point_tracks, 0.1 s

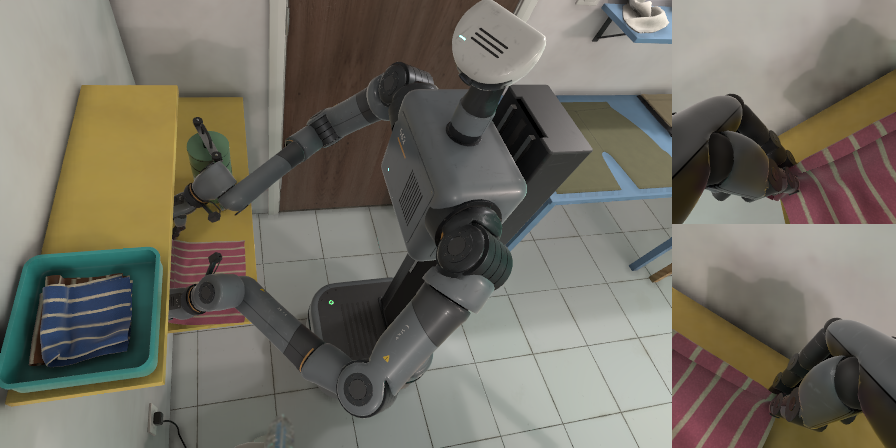R -439 31 1086, -28 67 69, -93 -2 -35, 0, tips 15 41 124, 24 52 125, 6 50 125, -14 43 56. L -401 199 975, -33 41 85, 94 2 35, 0, tips 16 -40 125, 24 -50 125, 6 -47 125, -14 -42 56. Base. Camera 1026, 14 -56 -82
0: (168.8, 202.8, 1.004)
1: (172.9, 234.8, 1.090)
2: (164.8, 234.7, 1.083)
3: (0.015, 0.041, 0.124)
4: (0.024, 0.052, 0.125)
5: (0.006, 0.050, 0.125)
6: (-0.014, 0.043, 0.056)
10: (164.5, 293.9, 0.873)
11: (170.3, 306.9, 0.979)
12: (161.2, 307.3, 0.972)
13: (0.016, -0.040, 0.125)
14: (0.024, -0.050, 0.125)
15: (0.006, -0.047, 0.125)
16: (-0.014, -0.042, 0.056)
base: (0.000, 0.000, 0.000)

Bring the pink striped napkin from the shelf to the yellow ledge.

0: (173.5, 199.6, 0.996)
1: (175.5, 232.1, 1.081)
2: (167.3, 231.8, 1.073)
3: (0.021, 0.072, 0.109)
4: (0.022, 0.032, 0.116)
5: (0.006, 0.035, 0.116)
10: (169.7, 291.3, 0.865)
11: (173.1, 304.6, 0.969)
12: (163.9, 304.9, 0.962)
13: (0.022, -0.076, 0.108)
14: (0.022, -0.033, 0.117)
15: (0.006, -0.033, 0.116)
16: (-0.013, -0.042, 0.057)
